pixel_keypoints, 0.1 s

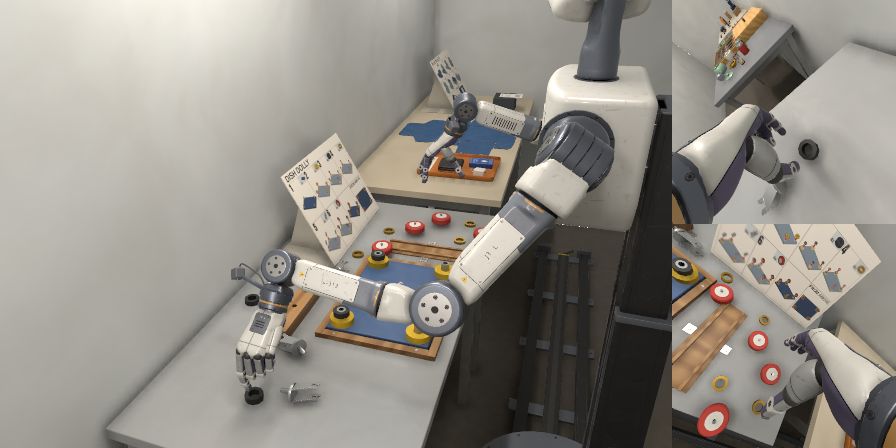R 327 -146 1770, 27 90 34, -89 10 44, 96, tips 15 -12 123, 21 106 124, 4 106 125, -13 107 122, -28 104 102. L -160 303 1162, 3 90 44, 45 -41 79, 31, tips 15 -15 124, 15 -78 126, 7 -44 74, -10 -40 66, -22 -39 59. Base. Camera 847, -4 -90 -44

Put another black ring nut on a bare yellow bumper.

R597372500 L412658511424720508412740511t500500500i500499500m500500500r500500500l500500500 B500500500
